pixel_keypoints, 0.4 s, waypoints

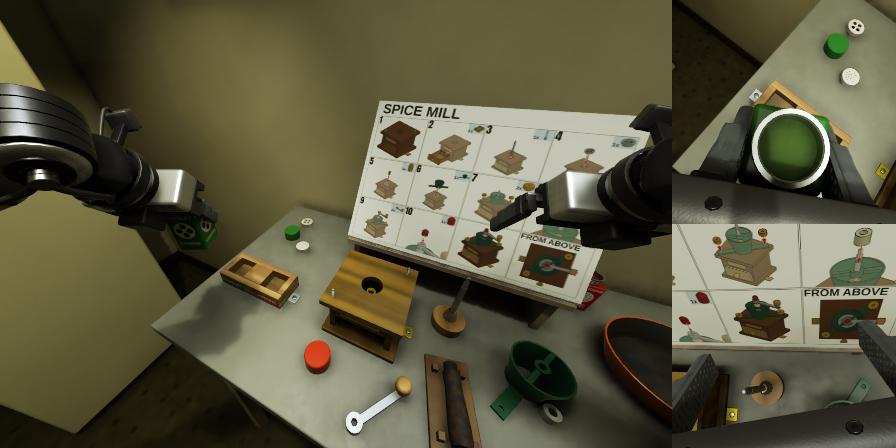R 305 7 330, 14 29 95, 97 14 -19, 110. L -240 -14 380, -1 25 97, 100 0 1, 46. Base. Camera 1268, 0 -81 -58

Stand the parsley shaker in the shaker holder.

R795456499 L298485558381521519352513551 B500500500
